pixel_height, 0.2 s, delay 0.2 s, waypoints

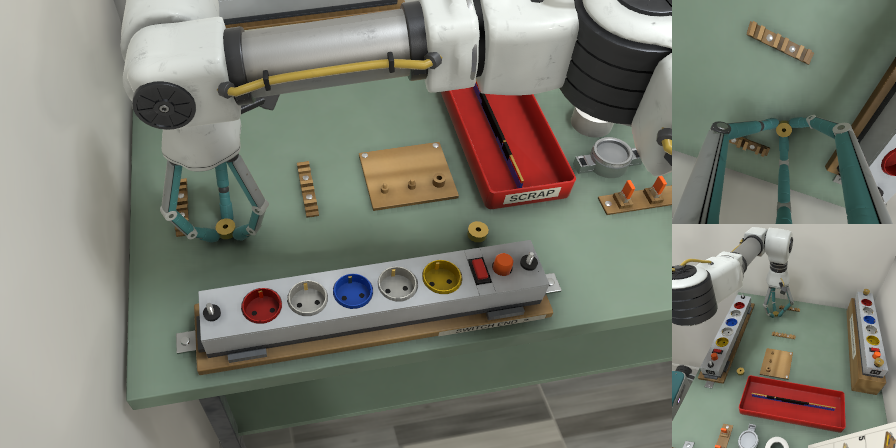R -145 632 465, 0 100 0, 6 0 -100, 18, tips 0 -15 199, 13 8 199, -14 8 199. Camera 645, -2 80 59, 100 2 0

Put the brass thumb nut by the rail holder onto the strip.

R221224043500474500485t500511496i485492494m515491494
